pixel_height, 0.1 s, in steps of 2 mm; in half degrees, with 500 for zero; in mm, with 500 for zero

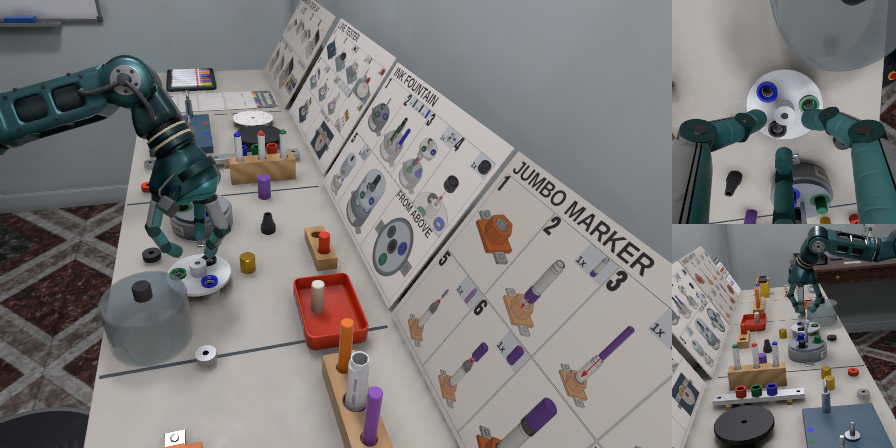R -198 437 595, 0 100 0, -88 0 47, 40, tips 0 -28 153, 24 14 152, -25 14 152. Camera 1361, 2 55 83, 100 -4 0

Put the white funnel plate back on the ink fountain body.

R195251453500500500499i500500500m500500500
